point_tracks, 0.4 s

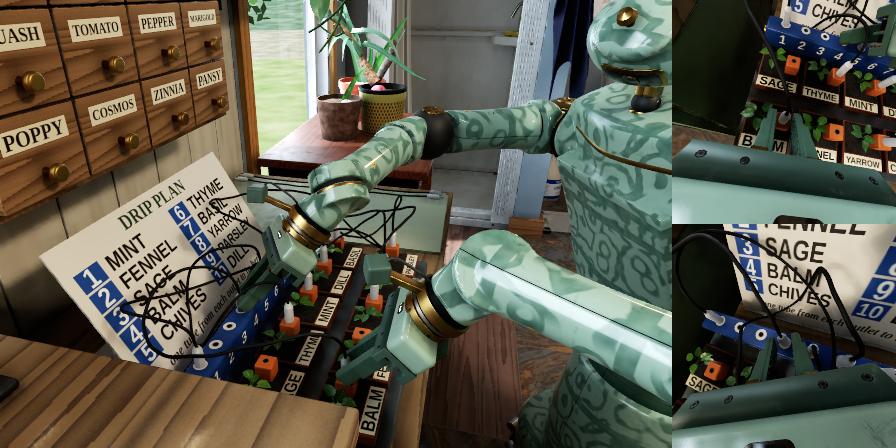R -131 107 698, -65 74 16, -26 -42 87, 21. L 19 169 570, -65 58 49, 26 -44 86, 21. Base. Camera 463, -1 -90 -44
0: (297.6, 235.3, 0.678)
1: (247.0, 303.8, 0.680)
2: (244.3, 288.2, 0.716)
10: (424.6, 315.5, 0.512)
11: (354.3, 352.8, 0.588)
12: (346.4, 376.8, 0.553)
base: (0.000, 0.000, 0.000)

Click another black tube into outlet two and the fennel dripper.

0: (305.3, 215.7, 0.668)
1: (253.8, 285.2, 0.670)
2: (250.4, 270.1, 0.706)
10: (439.0, 293.0, 0.496)
11: (364.3, 333.9, 0.572)
12: (356.9, 357.3, 0.537)
